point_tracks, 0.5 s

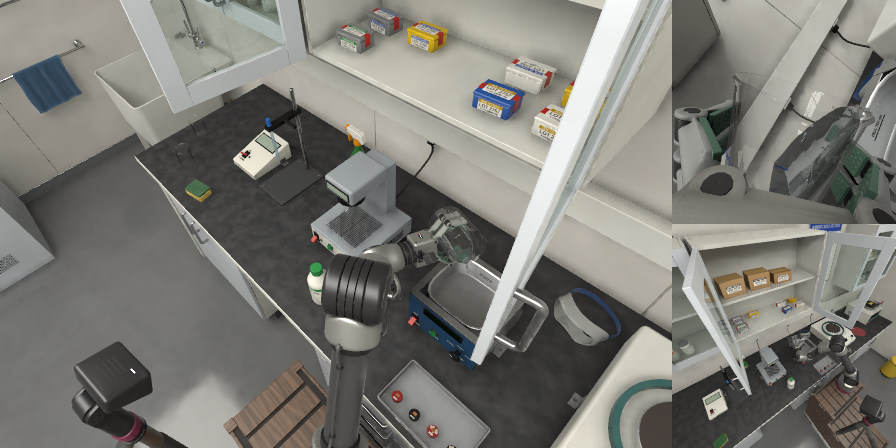R 339 31 1143, 95 -29 13, 17 81 56, 106. Camera 1219, -10 -63 -77
0: (419.5, 247.9, 1.128)
1: (460.5, 215.3, 1.108)
2: (460.8, 252.9, 1.178)

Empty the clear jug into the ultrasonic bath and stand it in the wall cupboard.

0: (421.2, 251.0, 1.121)
1: (463.9, 221.8, 1.097)
2: (461.3, 251.4, 1.174)
